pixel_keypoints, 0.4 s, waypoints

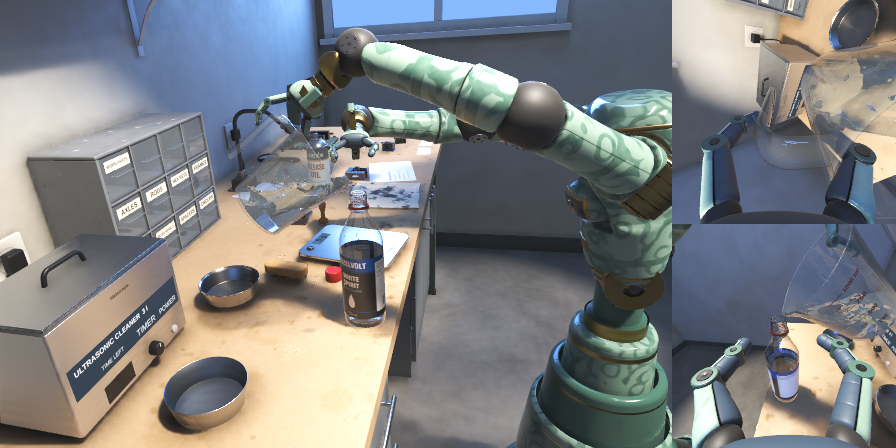R 31 -124 870, -7 52 -85, -99 3 10, 52, tips 0 -32 96, 0 31 97. L -99 -139 740, -75 61 27, 66 68 31, 40, tips 0 29 96, 0 -22 96. Camera 519, -7 -91 -41

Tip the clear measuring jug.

R518359500538393500495396501t500500501i500500500 L494284501446380498425348504t500461481i500544467
